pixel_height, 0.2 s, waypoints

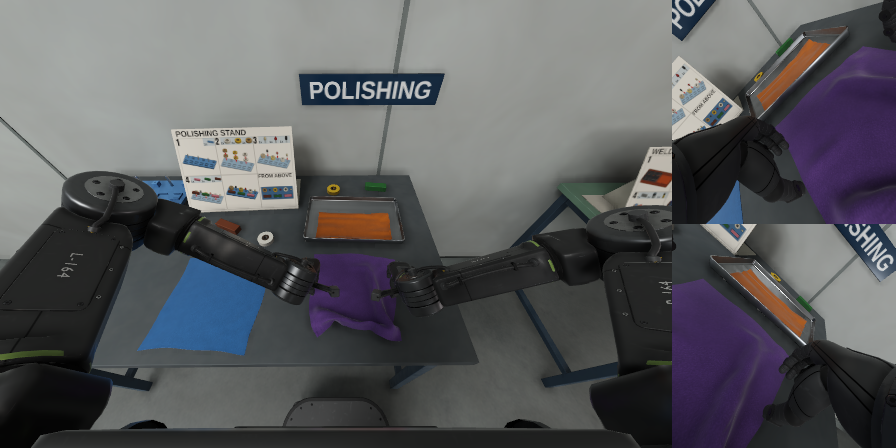R 153 570 286, 0 100 3, 8 -3 100, 44, tips 13 11 105, 18 67 105, 3 68 106, -10 68 102, -23 69 92. L -62 571 294, -1 100 -4, -8 -4 -100, 44, tips 12 -11 105, 18 -67 105, 3 -67 105, -10 -68 102, -23 -70 92. Base. Head 0 48. Camera 628, 0 74 67, 100 0 0

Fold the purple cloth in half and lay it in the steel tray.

R389294019500501500501t500500500i500500500m500500500r500500500l500500500 L317288019506501499501t500500500i500500500r500500500l500500500 B500500500
